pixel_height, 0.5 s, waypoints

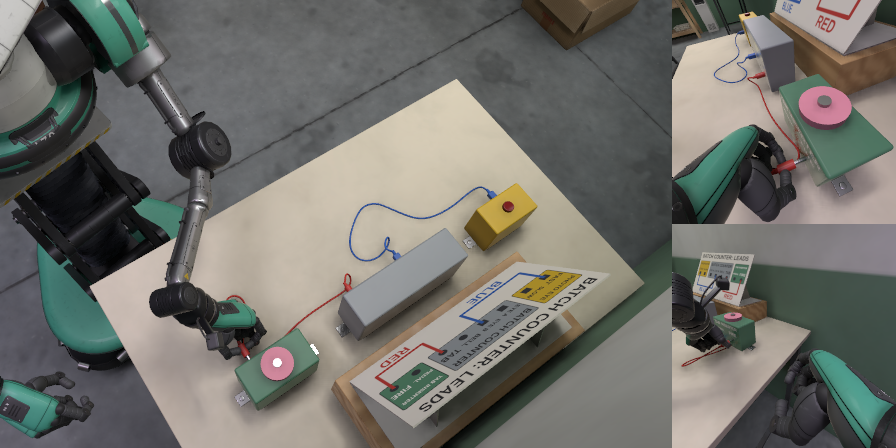R -353 1092 163, 43 83 35, 76 -12 -64, 13, tips 17 27 106, 17 67 108, 6 43 74, -10 40 66, -21 39 60. L -87 1174 257, 7 89 -45, -81 -22 -54, 2, tips 19 -34 106, 19 -57 108, 6 -45 63, -10 -43 55, -22 -42 51. Base. Camera 1202, 7 91 41, 100 -8 0

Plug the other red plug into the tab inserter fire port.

R081391110500500500499t500500500i500499500r500500500l500500499 L245355029500499500498t503483491i503517488m500500500r500500500l500500501 B500500500
